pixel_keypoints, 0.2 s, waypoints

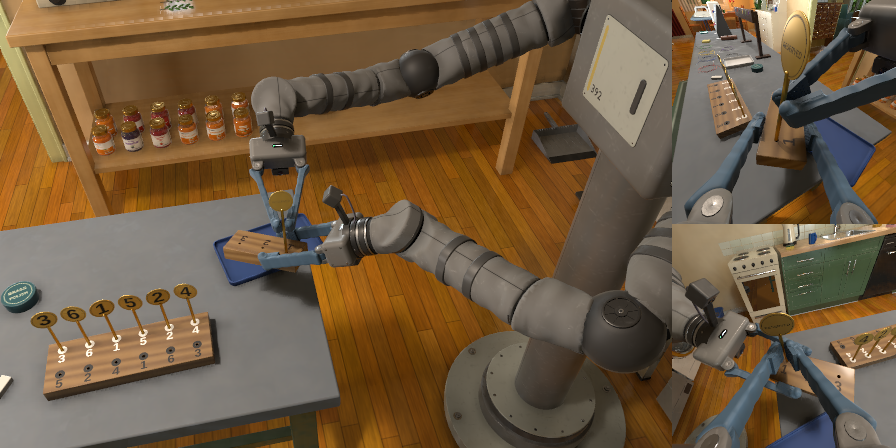R -90 -1 987, 10 92 -37, -99 8 -6, 3. L -104 44 1025, -87 13 47, 34 -54 77, 59. Camera 1693, -2 -72 -69

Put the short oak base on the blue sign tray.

R443408502453499502442501502 L499523500449519496433551504
